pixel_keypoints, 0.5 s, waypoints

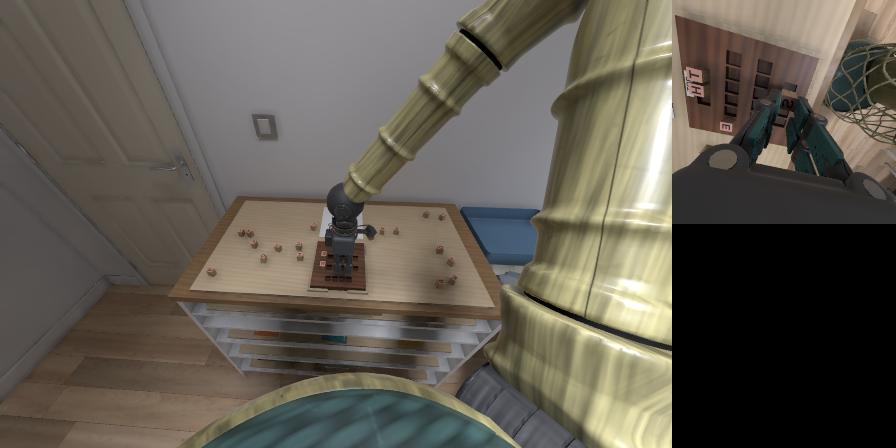R 21 123 661, 0 75 66, -10 65 -75, 19. Head -22 41. Camera 621, 0 -75 -66

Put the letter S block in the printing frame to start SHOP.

R508521502507560491508568512 E501500
